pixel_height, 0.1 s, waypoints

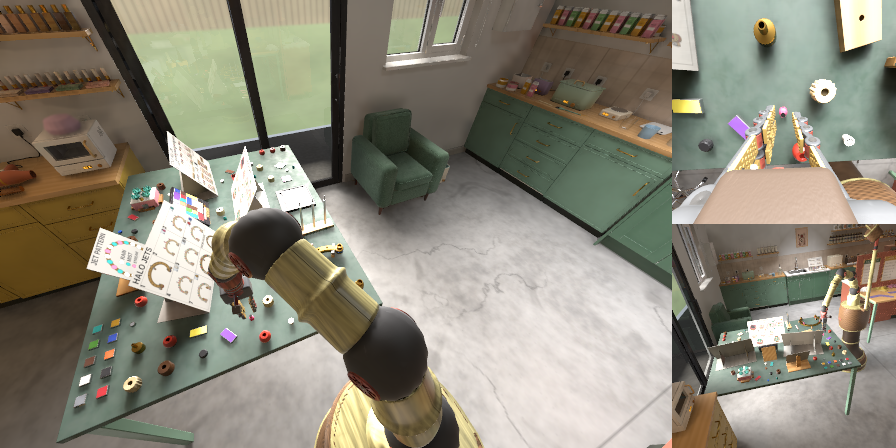R -323 879 410, 0 100 1, 93 0 37, 27. Base. Camera 950, 0 72 70, 100 -1 0

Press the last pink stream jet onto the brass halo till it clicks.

R249313039500500500500 B500500500
